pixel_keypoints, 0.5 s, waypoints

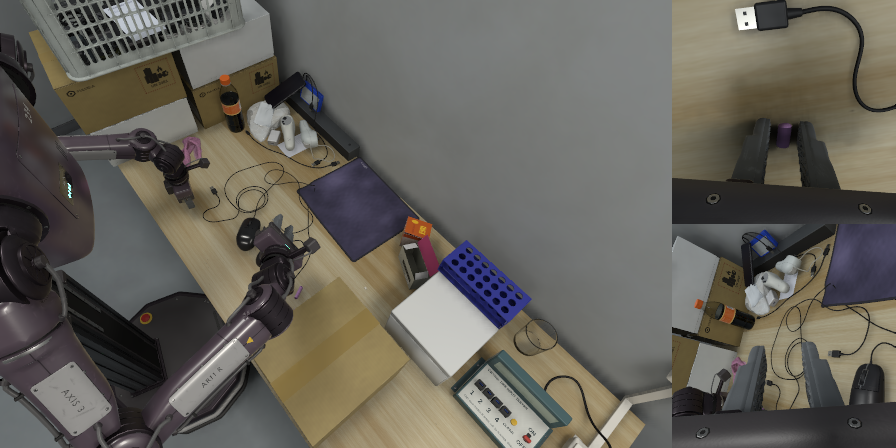R -125 2 938, -1 -54 84, 58 68 45, 28. L -475 -74 1280, -4 52 85, 41 79 -47, 22. Base. Camera 1080, 3 -52 -85

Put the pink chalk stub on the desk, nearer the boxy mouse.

R442546500 L343431500355470502352460498 B500500500
